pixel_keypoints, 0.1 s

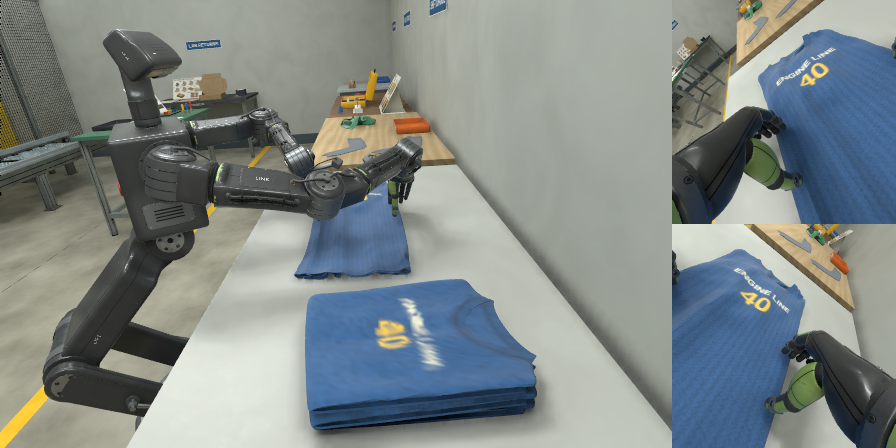R 178 -56 1198, 0 90 43, 5 -43 90, 75, tips 15 2 125, 21 91 125, 4 91 125, -12 92 122, -27 90 109. L -50 -42 1219, 16 89 42, -4 43 -90, 75, tips 15 -2 124, 21 -91 125, 4 -92 125, -13 -93 122, -27 -92 108. Base. Camera 503, -8 -91 -41

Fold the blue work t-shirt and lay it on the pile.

R559419502557485499554465505t500500500i500500500m500500500r500500500l499504498 L476428503482492499484472506t500500500i500500500m500500500r500500500l500499500 B500500500
